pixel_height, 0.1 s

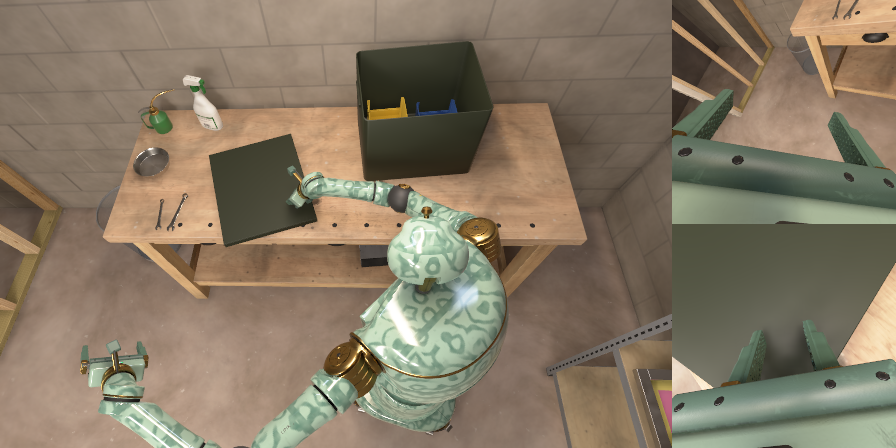R -244 1273 825, -50 80 32, 52 -2 85, 44. L -630 1006 213, -57 54 62, 78 59 20, 110. Camera 1327, -6 87 48, 100 6 0

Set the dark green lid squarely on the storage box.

R293196050 L112348320
